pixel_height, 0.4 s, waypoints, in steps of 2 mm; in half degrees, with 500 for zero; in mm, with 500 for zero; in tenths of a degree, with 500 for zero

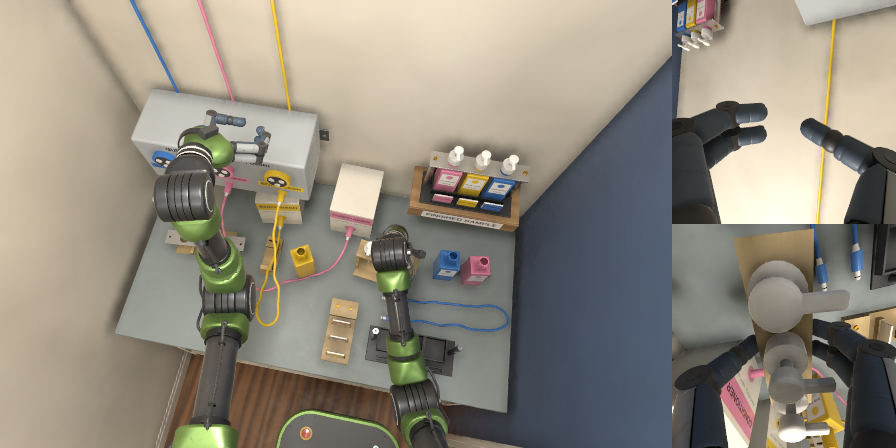R 141 1213 398, 0 100 0, -33 0 -94, 44, tips 0 -30 145, 12 31 146, -12 31 146. L -159 733 498, 57 47 68, -77 0 64, 29, tips 0 23 129, 12 -22 130, -12 -23 130. Base. Camera 2173, 0 93 38, 100 1 0

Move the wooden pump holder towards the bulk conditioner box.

R374257473500472500486t500523492i500481495m500481495 L253126720500500500499t500500500i500500500m500500500 B500500500
